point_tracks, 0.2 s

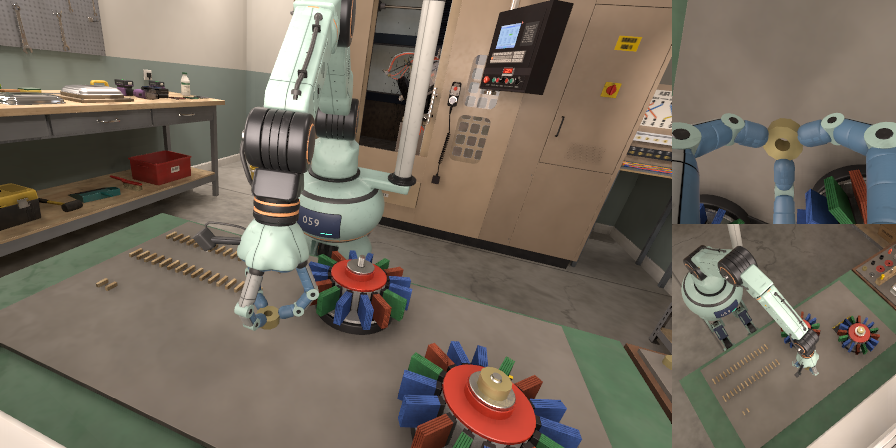R -97 135 488, -12 95 30, 37 -23 90, 27, tips 0 -23 132, 19 10 133, -17 10 132. Base. Camera 1208, 11 -91 -40
0: (273.6, 238.8, 0.452)
1: (258.9, 323.9, 0.466)
2: (276.8, 308.3, 0.509)
3: (0.000, -0.023, 0.132)
4: (0.019, 0.010, 0.133)
5: (-0.017, 0.010, 0.132)
base: (0.000, 0.000, 0.000)

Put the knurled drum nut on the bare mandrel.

0: (304.4, 218.8, 0.478)
1: (293.5, 297.9, 0.500)
2: (302.3, 288.3, 0.530)
3: (0.000, -0.005, 0.120)
4: (-0.007, -0.002, 0.112)
5: (0.006, -0.004, 0.113)
